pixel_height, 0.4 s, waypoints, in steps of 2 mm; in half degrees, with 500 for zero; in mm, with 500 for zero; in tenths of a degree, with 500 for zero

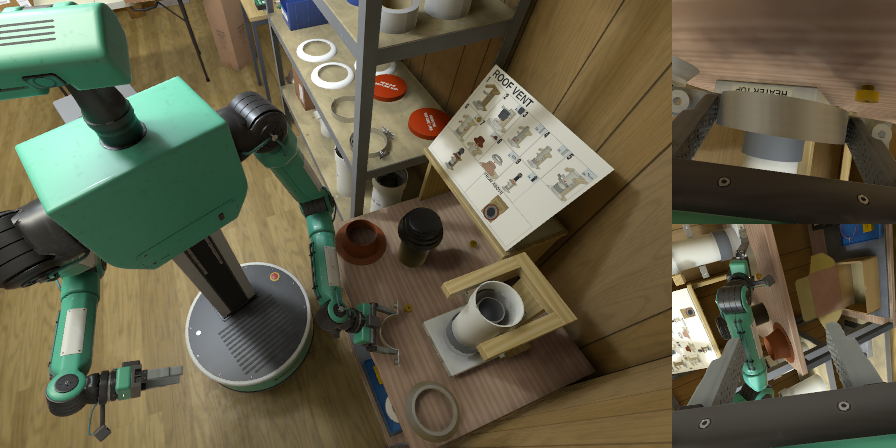R -401 891 154, 87 44 24, -43 90 -8, 68. L 154 1035 299, 85 53 -7, 8 0 100, 106. Base. Camera 1813, -1 83 55, 100 1 0

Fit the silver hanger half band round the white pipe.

R175374461 L435333447500462502488 B500500500
